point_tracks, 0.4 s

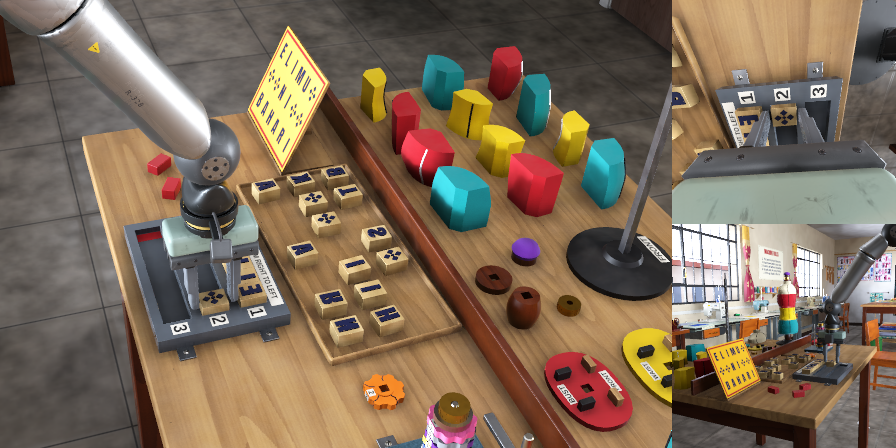R -161 91 1196, -5 78 62, -94 18 -30, 41. Base. Camera 1643, 5 -78 -62
0: (209.1, 220.9, 1.122)
1: (234.8, 288.4, 1.205)
2: (189.4, 297.6, 1.187)
base: (0.000, 0.000, 0.000)

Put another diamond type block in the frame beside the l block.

0: (237.1, 192.9, 1.115)
1: (263.4, 261.9, 1.200)
2: (213.8, 272.1, 1.180)
